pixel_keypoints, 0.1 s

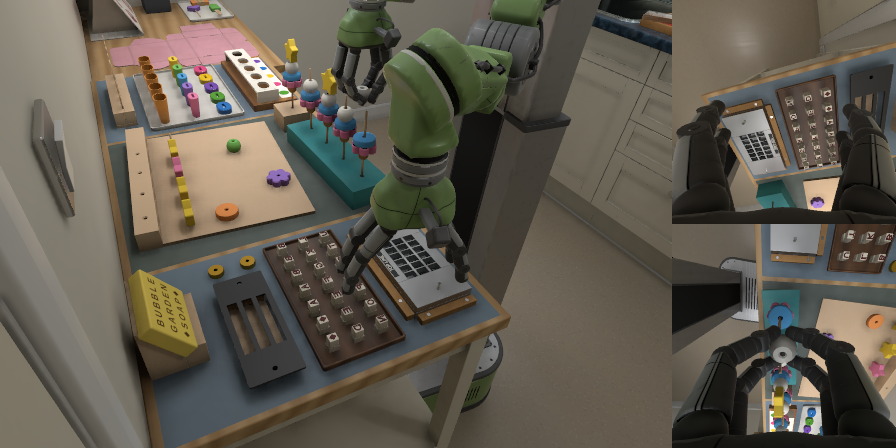R 46 -237 854, -3 77 64, -87 29 -40, 4, tips 19 -10 145, 18 9 145, -18 9 145, -18 -11 145. L 86 59 607, -2 77 64, -99 9 -13, 126, tips 18 74 147, 18 -74 147, -18 -74 147, -18 74 147. Base. Camera 576, 2 -77 -64

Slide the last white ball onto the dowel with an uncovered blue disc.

R535205496535306495526308498t499507497i500488495m500489495r500512495 L576454500 B500500500
